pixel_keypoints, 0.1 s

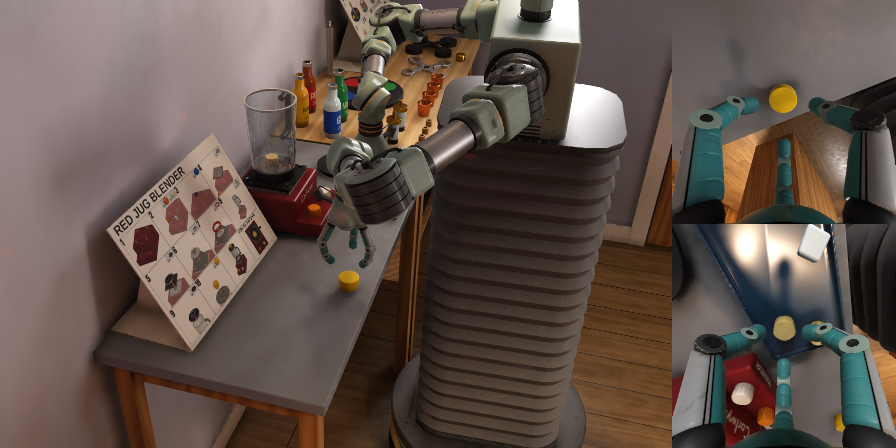R 85 -102 1982, 0 83 56, 37 52 -77, 47, tips 0 -32 147, 27 16 146, -28 15 146. L 28 66 1681, 0 83 56, 23 -54 81, 64, tips 0 40 146, 35 -20 147, -34 -20 146. Base. Camera 1084, 0 -83 -56

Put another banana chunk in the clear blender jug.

R533391508528444506536461509t500500500i500500500m500500500 L512474500516528499508560502t500499500i499500499m500500500 B500500500
